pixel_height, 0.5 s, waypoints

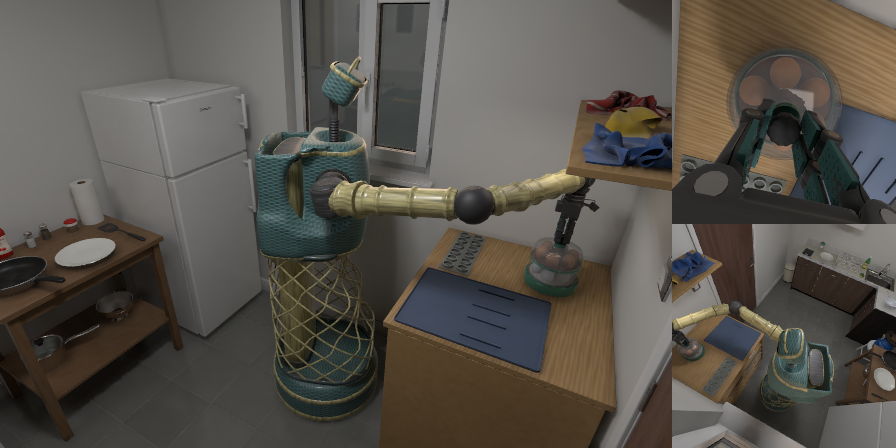R 842 736 1304, -1 100 0, -47 -1 -88, 33. Base. Camera 956, 0 47 88, 100 0 0

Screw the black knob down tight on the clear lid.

R562234220499618499494 B500500500
